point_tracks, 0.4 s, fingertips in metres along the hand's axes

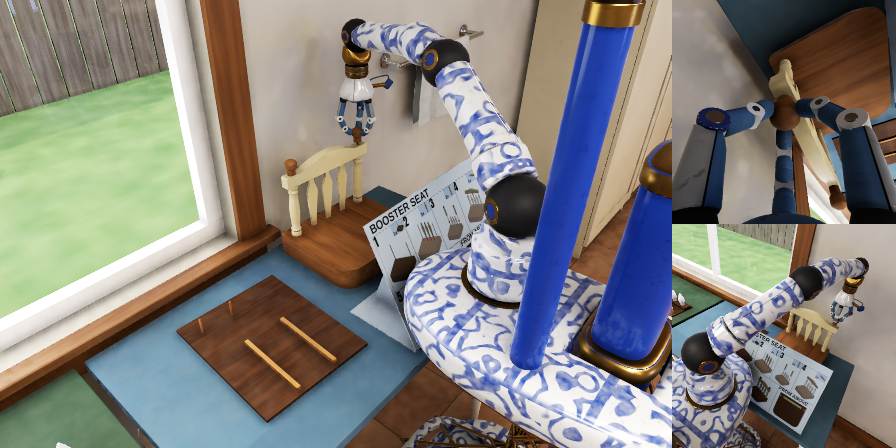R 58 -260 1436, 3 83 56, -21 55 -81, 25, tips 0 -19 146, 18 11 146, -18 10 146. Base. Camera 867, -3 -83 -55
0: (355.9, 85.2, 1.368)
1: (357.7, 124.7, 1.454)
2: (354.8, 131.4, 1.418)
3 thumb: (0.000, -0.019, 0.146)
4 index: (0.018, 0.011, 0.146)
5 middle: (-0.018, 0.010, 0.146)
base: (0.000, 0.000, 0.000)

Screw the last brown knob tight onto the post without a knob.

0: (355.8, 87.9, 1.372)
1: (357.1, 128.2, 1.451)
2: (355.2, 132.7, 1.427)
3 thumb: (0.000, -0.012, 0.143)
4 index: (0.008, 0.005, 0.142)
5 middle: (-0.007, 0.005, 0.141)
